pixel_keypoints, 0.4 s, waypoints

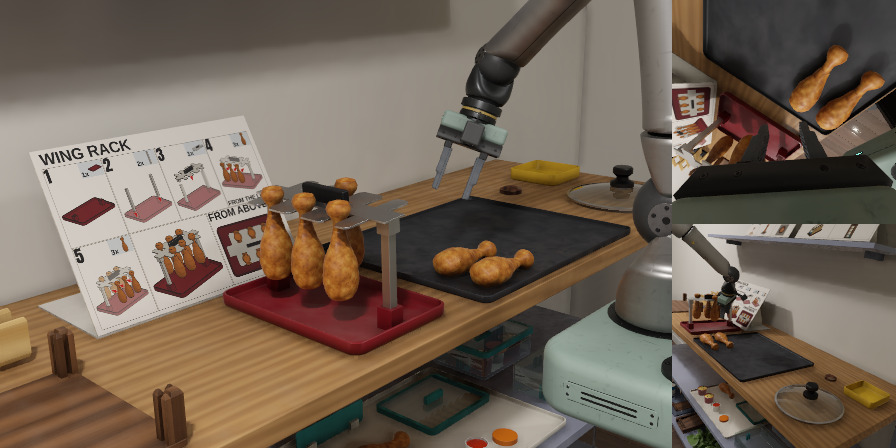R 198 -62 1437, -34 94 8, 94 34 -8, 43. Camera 514, -3 -96 -29

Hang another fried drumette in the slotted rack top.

R667368555626449543658465529
